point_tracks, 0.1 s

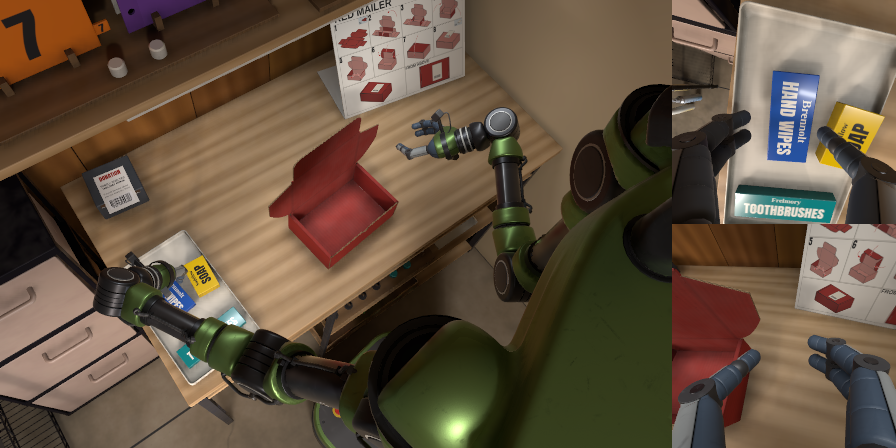R 187 -215 1329, -63 -21 75, 65 -66 37, 52, tips 0 -35 146, 12 34 147, -12 35 147. L -404 159 1241, -16 33 93, 71 -61 34, 73, tips 0 46 146, 12 -44 147, -12 -44 147. Base. Camera 2094, 8 -42 -90
0: (446.9, 141.9, 1.239)
1: (400.6, 146.3, 1.316)
2: (417.8, 129.0, 1.342)
3: (0.000, -0.035, 0.146)
4: (0.012, 0.034, 0.147)
5: (-0.012, 0.035, 0.147)
10: (154.7, 279.0, 1.129)
11: (178.8, 278.0, 1.256)
12: (146.3, 304.0, 1.225)
13: (0.000, 0.046, 0.146)
14: (0.012, -0.044, 0.147)
15: (-0.012, -0.044, 0.147)
base: (0.000, 0.000, 0.000)

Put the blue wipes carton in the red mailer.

0: (446.8, 141.9, 1.239)
1: (400.5, 146.4, 1.316)
2: (417.8, 128.9, 1.342)
10: (156.9, 279.6, 1.144)
11: (180.7, 279.1, 1.271)
12: (148.7, 304.9, 1.240)
13: (0.000, 0.045, 0.145)
